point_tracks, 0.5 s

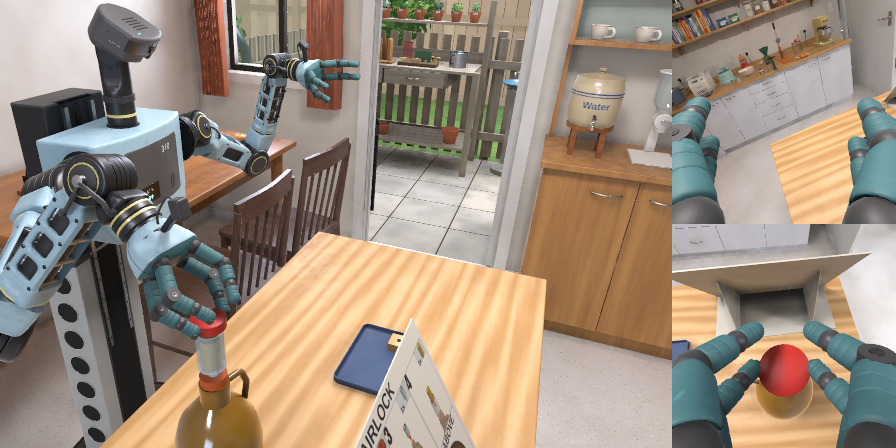R -156 109 643, 66 75 -5, -48 36 -80, 30, tips 19 -23 131, 19 23 131, -19 27 132, -19 -27 132. L 12 -374 1335, 80 34 -50, -60 59 -54, 112, tips 19 66 131, 19 -66 131, -19 -66 131, -19 66 131. Base. Camera 1517, 3 -90 -43
0: (150.6, 237.4, 0.649)
1: (224.2, 299.5, 0.663)
2: (197.4, 319.4, 0.623)
3: (0.019, -0.023, 0.131)
4: (0.019, 0.023, 0.131)
5: (-0.019, 0.027, 0.132)
6: (-0.019, -0.027, 0.132)
10: (304.4, 71.5, 1.395)
11: (324.1, 91.8, 1.300)
12: (353.9, 69.7, 1.371)
13: (0.019, 0.066, 0.131)
14: (0.019, -0.066, 0.131)
15: (-0.019, -0.066, 0.131)
16: (-0.019, 0.066, 0.131)
base: (0.000, 0.000, 0.000)

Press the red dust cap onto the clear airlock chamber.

0: (151.2, 241.7, 0.652)
1: (224.3, 303.4, 0.667)
2: (197.4, 323.6, 0.626)
5: (-0.019, -0.014, 0.113)
6: (-0.019, 0.013, 0.113)
10: (304.3, 71.5, 1.395)
11: (324.0, 91.8, 1.300)
12: (353.7, 69.6, 1.371)
